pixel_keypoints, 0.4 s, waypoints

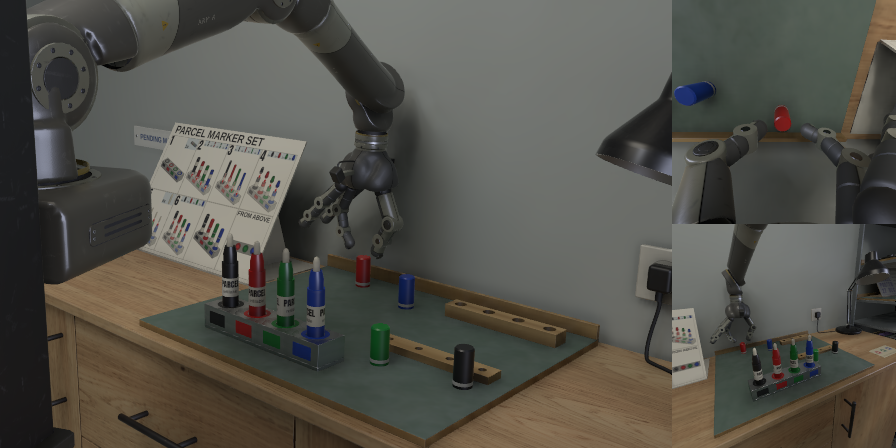R 51 32 1528, -7 96 26, -73 -23 64, 45, tips 0 -35 176, 30 125 157, 0 33 178, -30 125 157. Base. Camera 480, 2 -97 -23

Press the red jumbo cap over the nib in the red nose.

R531431501541533500513518503t500499500i500500500m500501500r500499500 B500500500
